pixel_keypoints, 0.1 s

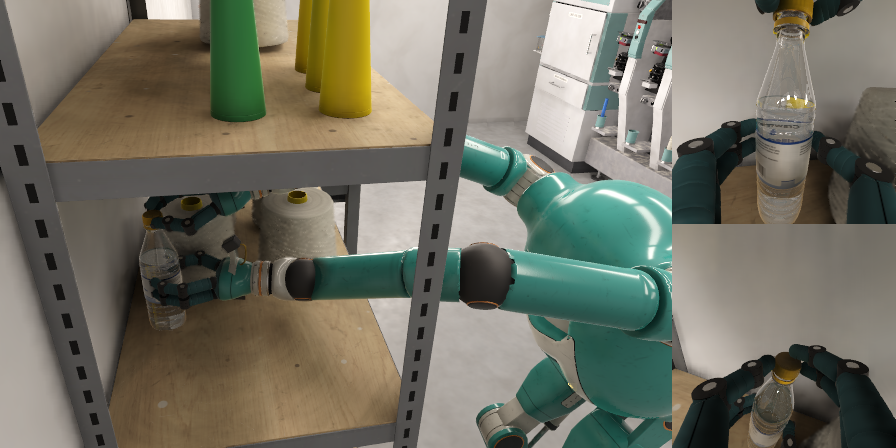R -281 -15 827, -92 34 -19, -38 -69 62, 19, tips 0 -18 143, 12 13 144, -12 24 147. L -287 88 888, -100 -3 -1, 1 -50 86, 51, tips 0 34 145, 12 -34 146, -12 -34 147. Camera 615, 3 -87 -48

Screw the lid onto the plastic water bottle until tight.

R394457475320494503321479493t500507498i500497499m500485495 L401580501336563495326592509t500483496i500513498m500513498
